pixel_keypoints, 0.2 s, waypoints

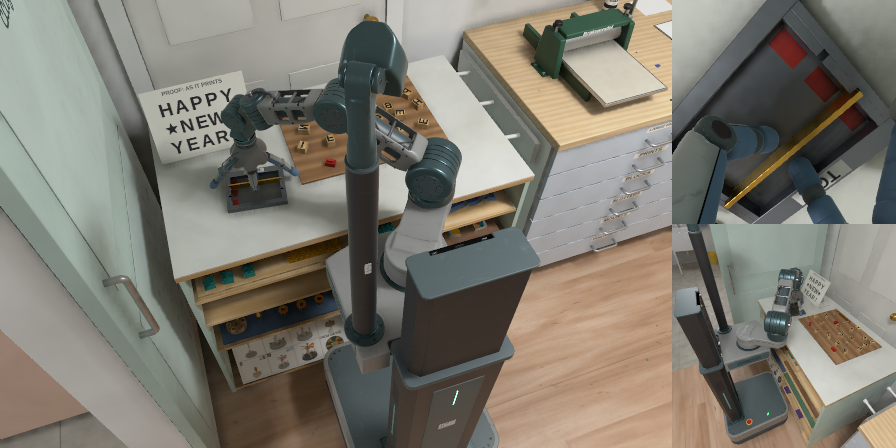R -233 -124 1621, 4 59 81, -17 -79 59, 20, tips 0 -20 157, 118 0 143, 0 19 157, -117 0 144. Base. Camera 1206, -5 -62 -78

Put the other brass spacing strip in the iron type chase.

R411386494418440493417421496t500499500i505500495m500500500r493500494 B500500500
